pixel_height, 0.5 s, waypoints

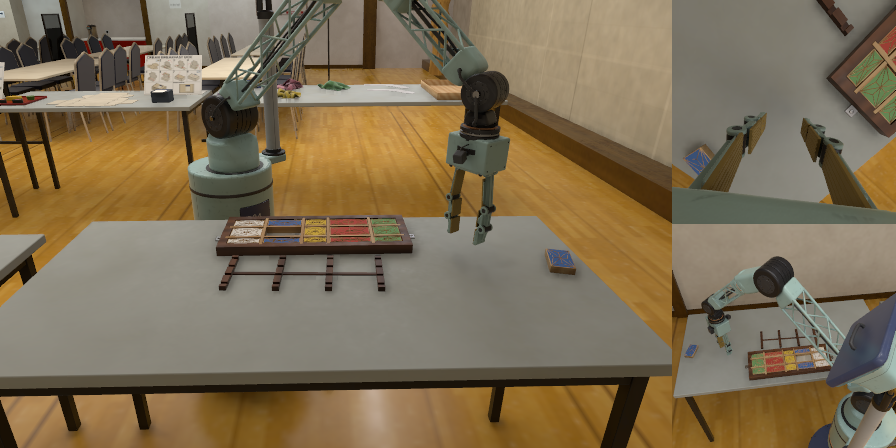R 327 511 1112, -2 100 1, -59 -1 81, 70. Base. Camera 585, 0 41 91, 100 0 0

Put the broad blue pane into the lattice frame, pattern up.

R543237070499435498500 B500500500
